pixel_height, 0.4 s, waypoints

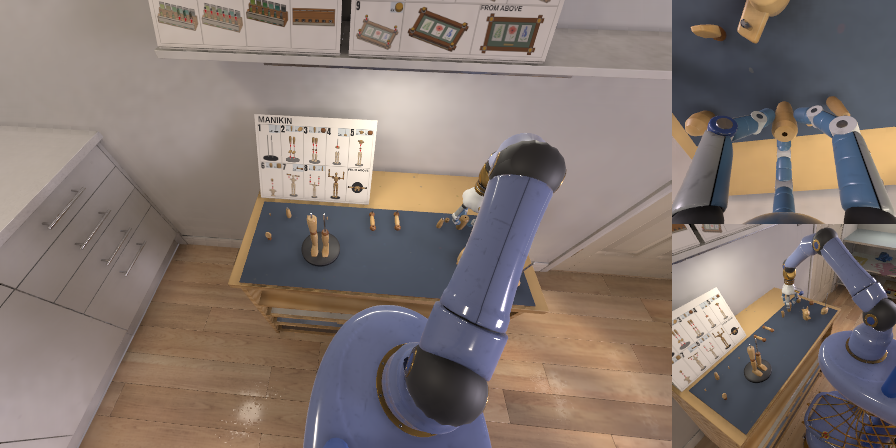R 437 729 524, 0 100 0, -74 0 67, 24, tips 0 -20 146, 19 11 146, -16 9 147. Base. Camera 790, 0 82 57, 100 0 0

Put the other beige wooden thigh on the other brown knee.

R465216078500500500485t500505498i493496497m508495496
